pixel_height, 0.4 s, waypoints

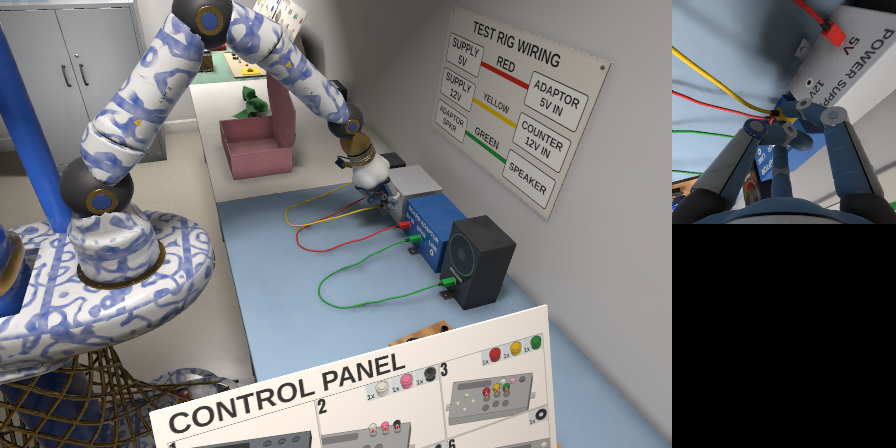R 142 587 878, 44 89 14, 84 -46 29, 15, tips 0 24 114, 11 0 142, -12 0 142. Base. Camera 669, 2 60 80, 100 -4 0

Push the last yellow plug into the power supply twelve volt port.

R386205069501500500504t500500500i475498484m525498484 B500500500
